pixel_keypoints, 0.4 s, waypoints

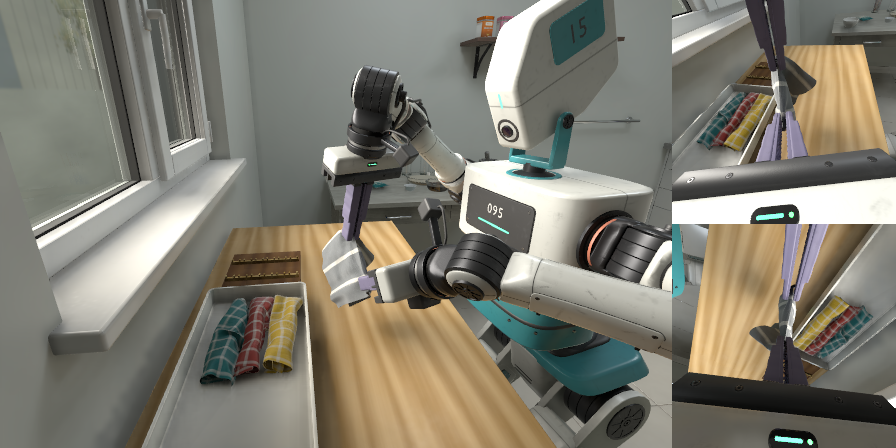R 28 15 670, -12 81 57, -89 17 -43, 3. L 60 103 636, -39 21 89, 89 -17 43, 9. Base. Camera 485, -1 -94 -34

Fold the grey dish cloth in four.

R524424500518509497510511501 L571577499538583497527588501 B499500500
